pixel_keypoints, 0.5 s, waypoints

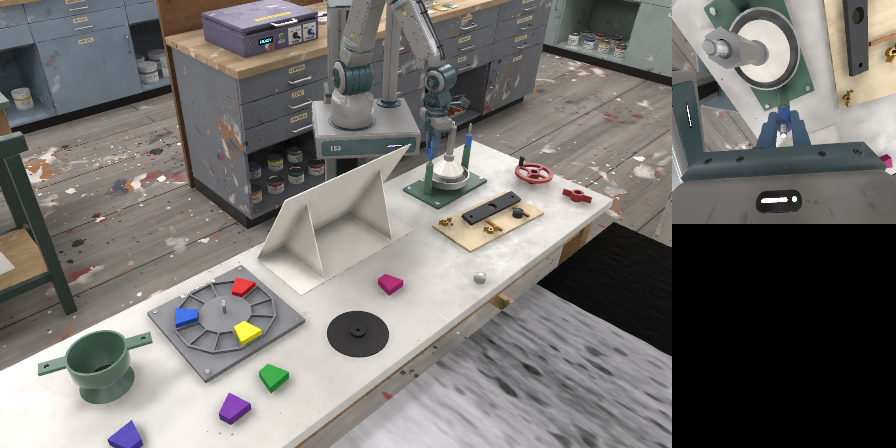R 288 -220 1669, -1 82 58, 37 54 -76, 19. Base. Camera 952, 0 -82 -58

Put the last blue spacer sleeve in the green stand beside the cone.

R598344508592396504595401512 B500500500
